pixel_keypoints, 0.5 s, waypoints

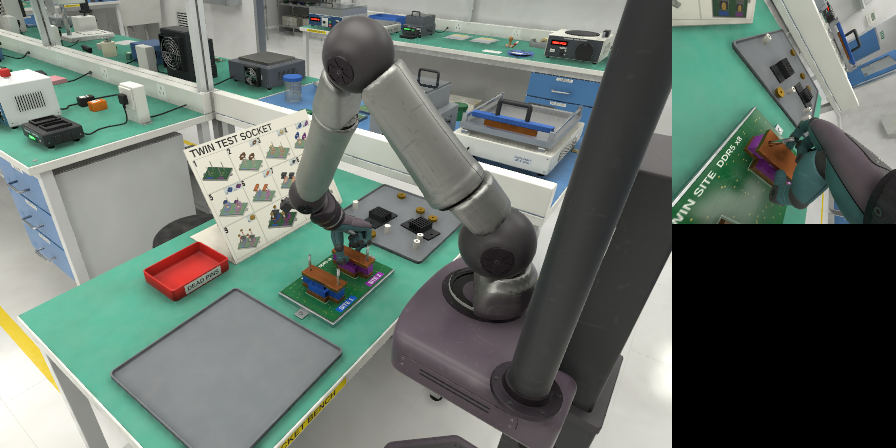R 42 82 1069, 21 91 36, 60 -41 69, 20, tips 17 22 107, 17 71 107, 6 45 63, -10 43 56, -22 42 51. Base. Camera 680, 1 -85 -53

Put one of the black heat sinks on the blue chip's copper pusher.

R506481500511557497522543502t500495500i499506500m500499509r500498506l501498508
